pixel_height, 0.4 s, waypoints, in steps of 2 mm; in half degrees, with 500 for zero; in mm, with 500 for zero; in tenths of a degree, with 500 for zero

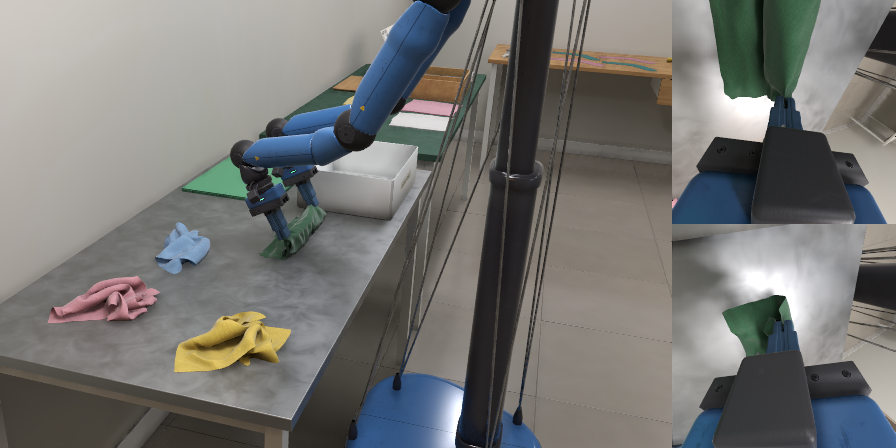R -38 742 1940, 45 88 -14, 85 -47 -25, 2. L -106 741 1709, 45 89 -13, 85 -46 -25, 3. Base. Camera 1612, 2 38 92, 100 -4 0

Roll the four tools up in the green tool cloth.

R306202433500500501498 L276233434500500501502 B500500500
